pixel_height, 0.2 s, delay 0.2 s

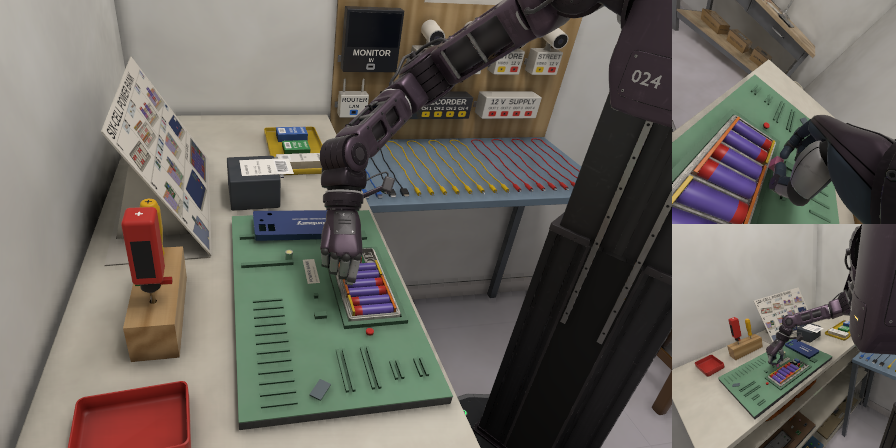R 54 532 646, 0 100 0, 4 0 -100, 2, tips 15 27 90, 16 47 92, 6 38 54, -8 34 49, -18 34 44. Base. Camera 603, 4 55 83, 100 -7 0

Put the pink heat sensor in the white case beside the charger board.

R365243066500486500498t501505498i501495498m500500500r499501499l500500500 B500500500
